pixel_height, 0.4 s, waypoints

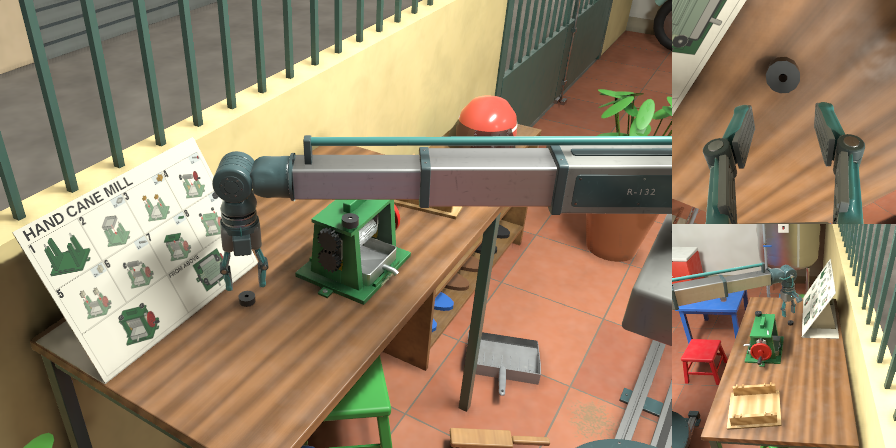R -176 809 1033, 0 100 0, 99 0 17, 50. Camera 883, 0 55 84, 100 0 0

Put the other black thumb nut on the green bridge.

R246296017500498500500
